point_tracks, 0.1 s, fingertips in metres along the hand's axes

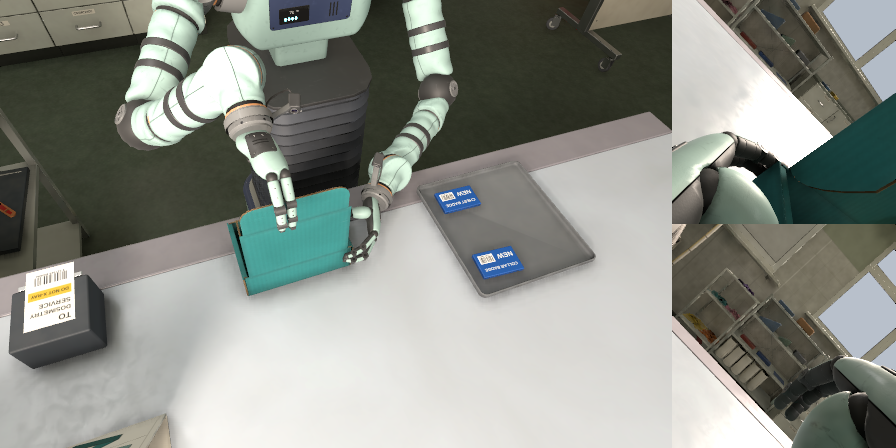R -72 -13 611, 13 88 45, 32 40 -86, 43, tips 13 12 104, 18 67 105, 3 68 105. L 6 26 852, -88 35 -32, -45 -84 31, 70, tips 15 2 104, 18 -81 105, 3 -81 105. Base. Camera 1541, 3 -59 -81
0: (264.4, 127.6, 0.557)
1: (277.3, 204.9, 0.638)
2: (287.4, 222.3, 0.584)
3 thumb: (0.013, 0.012, 0.104)
4 index: (0.018, 0.067, 0.105)
5 middle: (0.003, 0.068, 0.105)
10: (390.6, 214.8, 0.891)
11: (327.5, 216.7, 0.866)
12: (348.7, 256.7, 0.838)
13 thumb: (0.015, 0.002, 0.104)
14 index: (0.018, -0.081, 0.105)
15 middle: (0.003, -0.081, 0.105)
base: (0.000, 0.000, 0.000)

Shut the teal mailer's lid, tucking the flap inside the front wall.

0: (304.8, 119.0, 0.570)
1: (312.6, 195.7, 0.652)
2: (325.8, 212.0, 0.597)
3 thumb: (0.013, 0.011, 0.104)
4 index: (0.018, 0.068, 0.105)
10: (390.7, 215.0, 0.892)
11: (327.7, 217.1, 0.867)
12: (348.7, 256.8, 0.839)
13 thumb: (0.012, 0.002, 0.104)
